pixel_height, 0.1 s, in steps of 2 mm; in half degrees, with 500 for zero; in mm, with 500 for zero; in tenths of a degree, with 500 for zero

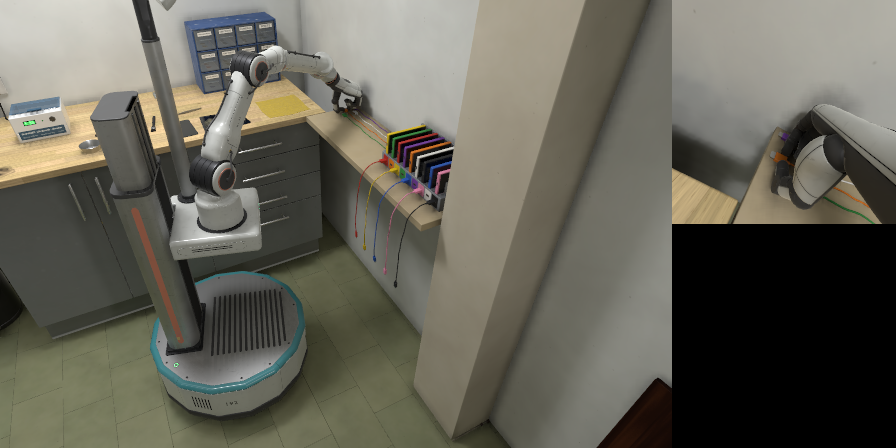R 38 828 1878, -2 99 15, 90 -5 43, 1, tips 25 49 155, 26 82 157, 9 62 105, -14 57 93, -30 55 84. Base. Camera 1728, -1 61 79, 100 1 0

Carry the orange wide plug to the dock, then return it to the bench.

R345111450500500500499t501508496i502492496m500499495r500500496l501501496 B500500500
